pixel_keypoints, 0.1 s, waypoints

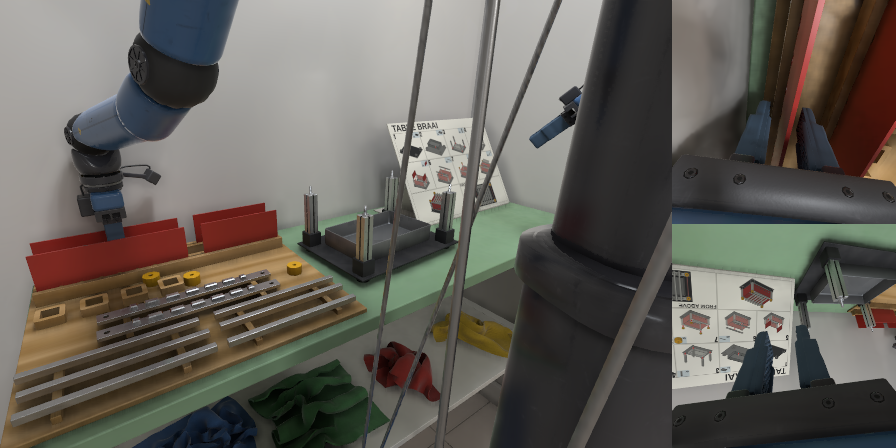R 452 -189 818, -62 54 57, -49 31 -82, 26. L -436 48 734, 0 94 35, 55 29 -78, 30. Base. Camera 362, 0 -94 -35

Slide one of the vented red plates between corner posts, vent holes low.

R754314500700371500699374500 L268454499282546499280534499 B500500500
